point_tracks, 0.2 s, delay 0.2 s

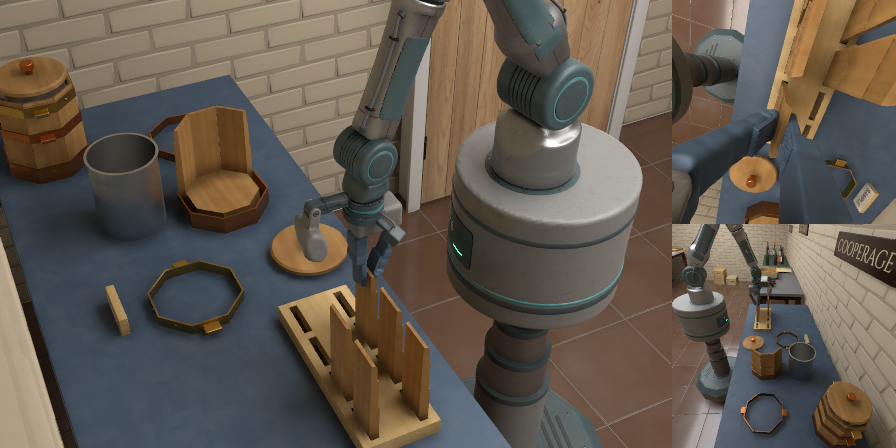R 46 86 1584, 0 77 63, -91 27 -33, 8. Base. Camera 1247, -1 -77 -63
0: (363.0, 218.6, 1.508)
1: (369.4, 271.2, 1.588)
2: (354.5, 276.1, 1.579)
base: (0.000, 0.000, 0.000)

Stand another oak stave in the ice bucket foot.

0: (360.3, 192.8, 1.480)
1: (364.8, 248.2, 1.560)
2: (353.9, 251.7, 1.553)
